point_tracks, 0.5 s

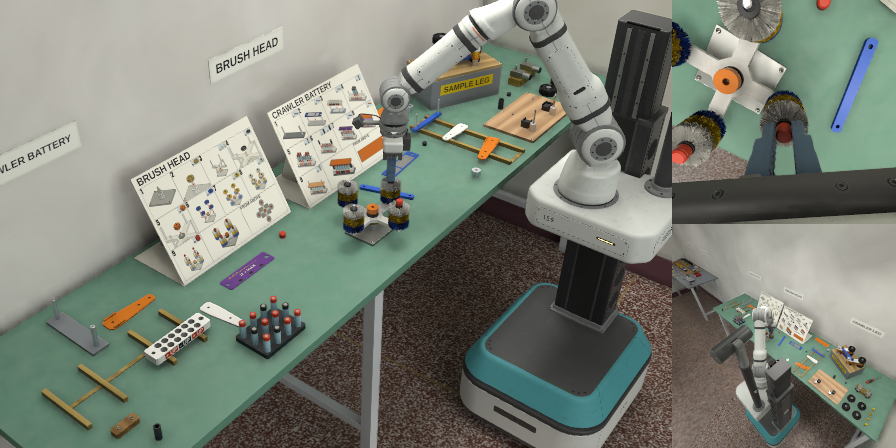R 140 -128 2097, 0 82 57, 3 -57 82, 15. Base. Camera 1239, 0 -82 -58
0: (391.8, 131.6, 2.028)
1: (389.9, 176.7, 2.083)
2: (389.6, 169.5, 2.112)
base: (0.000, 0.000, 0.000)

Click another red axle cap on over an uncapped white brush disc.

0: (391.3, 137.0, 2.037)
1: (389.4, 180.2, 2.098)
2: (389.2, 176.0, 2.114)
